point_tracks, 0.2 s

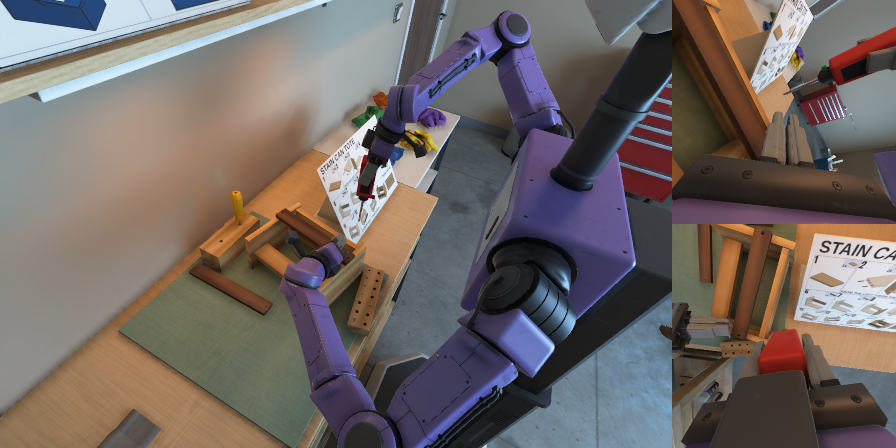R 78 -130 916, -34 63 69, 20 -67 71, 46. L 7 43 909, 38 -38 84, 74 -43 -52, 6. Base. Camera 874, 9 -71 -70
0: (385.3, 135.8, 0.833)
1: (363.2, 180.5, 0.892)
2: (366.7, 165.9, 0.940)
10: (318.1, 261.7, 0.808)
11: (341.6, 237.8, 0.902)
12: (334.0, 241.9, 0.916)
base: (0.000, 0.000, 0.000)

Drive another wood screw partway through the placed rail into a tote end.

0: (385.6, 135.5, 0.832)
1: (363.7, 179.1, 0.895)
2: (366.7, 166.7, 0.935)
10: (315.2, 262.7, 0.815)
11: (342.8, 238.5, 0.901)
12: (336.8, 240.2, 0.913)
